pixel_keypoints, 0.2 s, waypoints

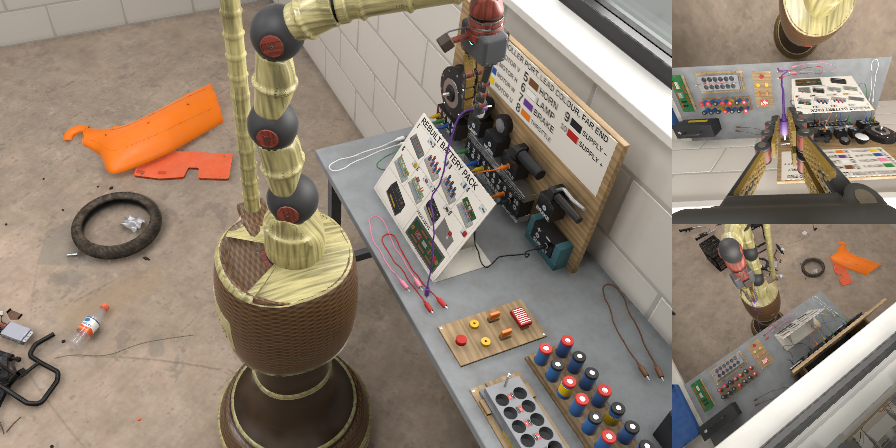R 288 -248 1369, 6 66 75, -36 -68 63, 12. Base. Camera 1483, 1 -69 -72

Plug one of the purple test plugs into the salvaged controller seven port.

R644244500641324501635313498 B500500500
